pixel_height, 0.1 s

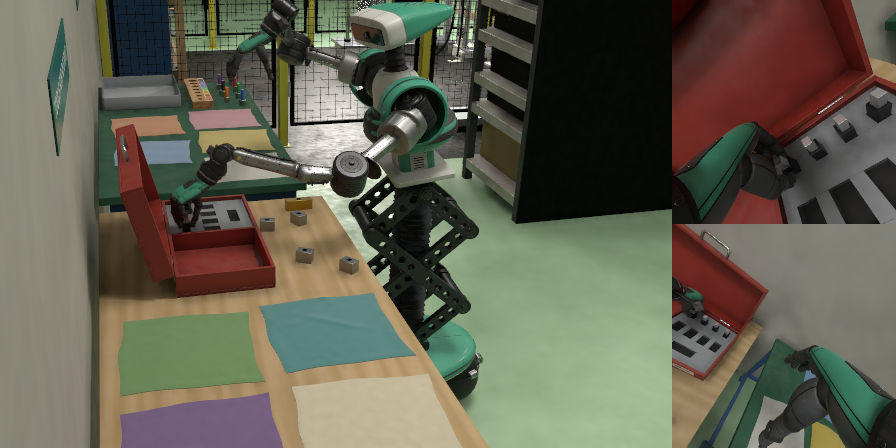R -238 576 2331, 0 100 0, -98 0 -19, 96, tips 15 -12 123, 21 106 124, 4 106 125, -13 107 122, -28 104 102. L -380 881 1947, -1 100 0, 96 0 27, 8, tips 15 -31 125, 15 -63 126, 7 -45 63, -10 -43 56, -22 -42 51. Base. Camera 951, 1 41 91, 100 -2 0

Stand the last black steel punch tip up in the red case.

R250076375 L186222068500500500502t500502500i500500500m500500500r500500500l500500500
